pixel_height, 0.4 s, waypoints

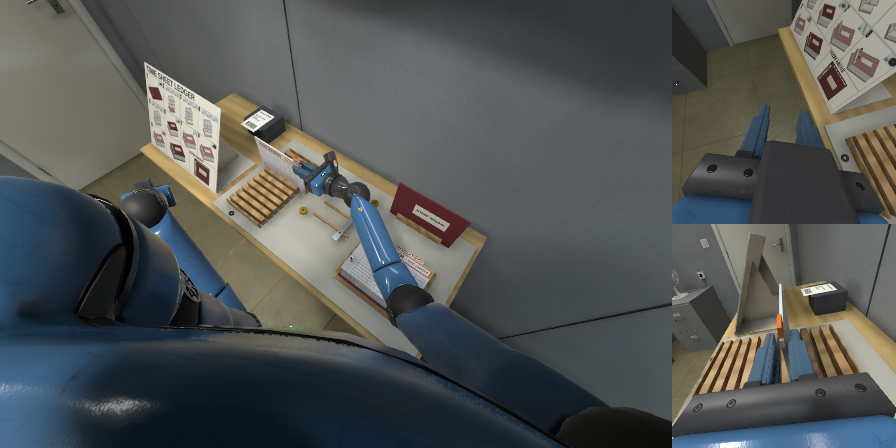R -115 597 554, -77 17 62, 62 -1 78, 17. L -484 538 411, -51 58 64, 85 21 48, 36. Base. Head 17 60. Camera 742, 0 86 50, 100 0 0

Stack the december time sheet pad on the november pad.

R298167144500500500483 L153191204 B500499500 E497499
